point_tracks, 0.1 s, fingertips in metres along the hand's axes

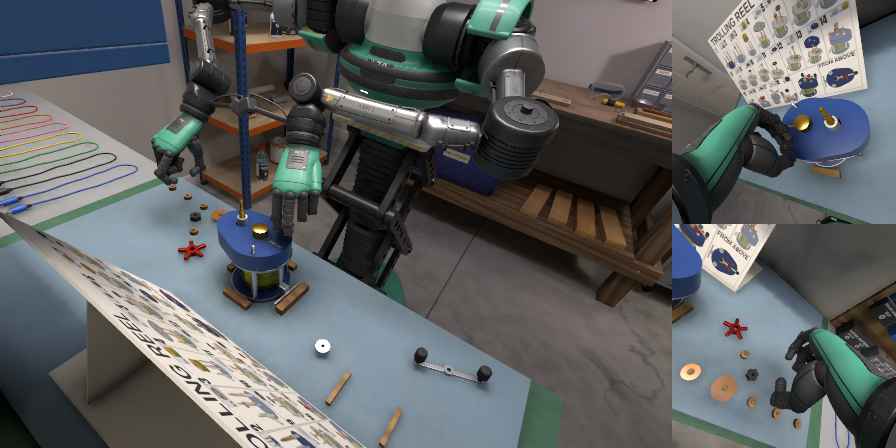R -329 -93 738, -13 79 60, -56 44 -70, 18, tips 17 24 106, 17 70 108, 7 43 74, -10 41 66, -21 39 59. L -89 -3 606, -11 80 59, 6 -58 81, 17, tips 16 -30 124, 23 -61 125, 6 -63 125, -10 -40 65, -21 -39 58. Base. Camera 525, 12 -79 -60
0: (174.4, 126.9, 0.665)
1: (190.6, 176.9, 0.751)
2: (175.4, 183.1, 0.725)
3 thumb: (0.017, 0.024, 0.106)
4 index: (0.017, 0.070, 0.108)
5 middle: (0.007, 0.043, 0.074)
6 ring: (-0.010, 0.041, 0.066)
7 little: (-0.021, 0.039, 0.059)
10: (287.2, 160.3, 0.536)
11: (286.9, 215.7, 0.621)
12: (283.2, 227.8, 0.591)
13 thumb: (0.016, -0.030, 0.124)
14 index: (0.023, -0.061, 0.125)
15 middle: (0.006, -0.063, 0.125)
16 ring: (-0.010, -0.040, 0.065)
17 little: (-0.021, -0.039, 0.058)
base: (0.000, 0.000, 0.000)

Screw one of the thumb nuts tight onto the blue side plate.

0: (174.8, 126.8, 0.665)
1: (191.0, 176.8, 0.751)
2: (175.6, 183.0, 0.724)
3 thumb: (0.017, 0.023, 0.106)
5 middle: (0.007, 0.043, 0.073)
7 little: (-0.022, 0.039, 0.059)
10: (288.8, 160.5, 0.537)
11: (289.5, 219.0, 0.615)
12: (281.6, 224.4, 0.599)
13 thumb: (0.016, -0.039, 0.122)
14 index: (0.023, -0.057, 0.124)
15 middle: (0.006, -0.057, 0.123)
16 ring: (-0.010, -0.040, 0.062)
17 little: (-0.020, -0.039, 0.055)
